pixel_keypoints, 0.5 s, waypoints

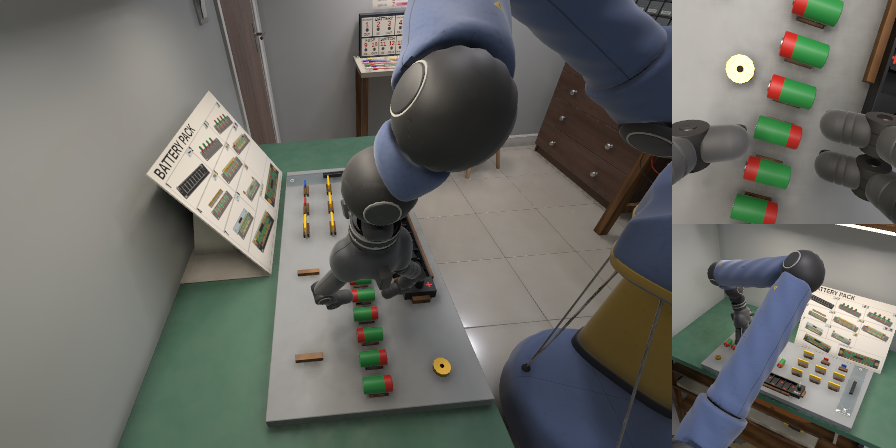R 49 113 527, 2 57 82, 95 -27 16, 44, tips 0 -34 159, 15 32 160, -15 32 160. Base. Camera 1332, -5 -77 -64

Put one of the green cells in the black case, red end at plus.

R531575552511628544543613541t500506500i500496500m500496500 B500500500
